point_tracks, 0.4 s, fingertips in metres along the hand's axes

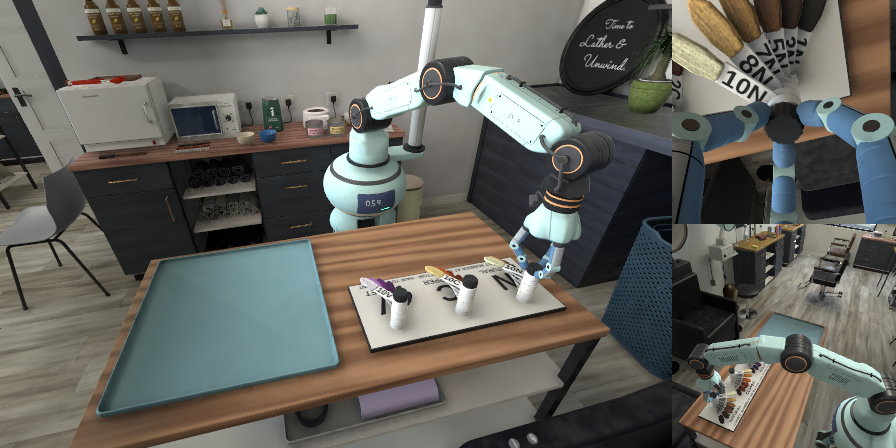R 432 93 686, 3 85 53, 82 29 -50, 22, tips 0 -19 146, 17 9 146, -16 9 146. Base. Camera 567, -3 -85 -53
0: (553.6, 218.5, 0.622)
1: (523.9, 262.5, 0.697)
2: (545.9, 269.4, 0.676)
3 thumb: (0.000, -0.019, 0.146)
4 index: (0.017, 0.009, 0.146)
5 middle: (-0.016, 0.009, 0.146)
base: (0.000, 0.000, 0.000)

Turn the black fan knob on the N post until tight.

0: (552.8, 218.3, 0.623)
1: (530.0, 261.8, 0.699)
2: (538.9, 269.7, 0.676)
3 thumb: (0.000, 0.004, 0.133)
4 index: (-0.012, -0.007, 0.126)
5 middle: (0.012, -0.007, 0.126)
